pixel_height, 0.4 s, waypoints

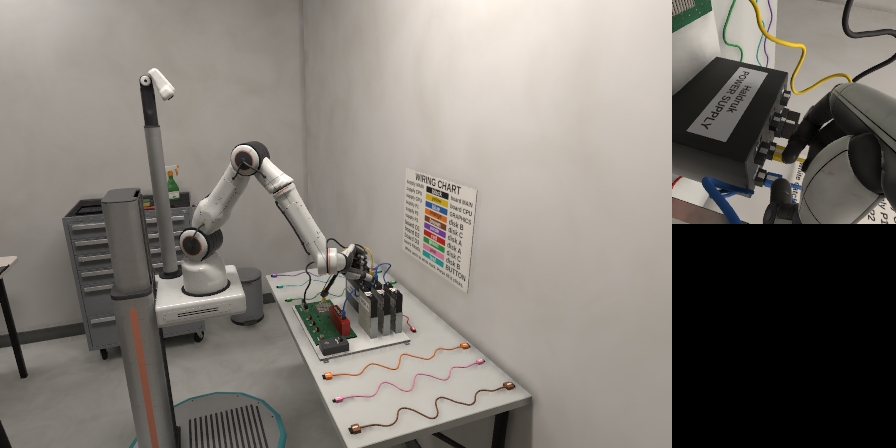R 129 653 1461, 83 48 28, -31 -2 95, 9, tips 23 45 155, 25 88 157, 9 62 100, -14 57 88, -31 57 78. Base. Camera 814, 0 29 96, 100 1 0

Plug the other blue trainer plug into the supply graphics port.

R369274165498500504501t500500500i500500500m500500505r500500506l501498505 B500500500
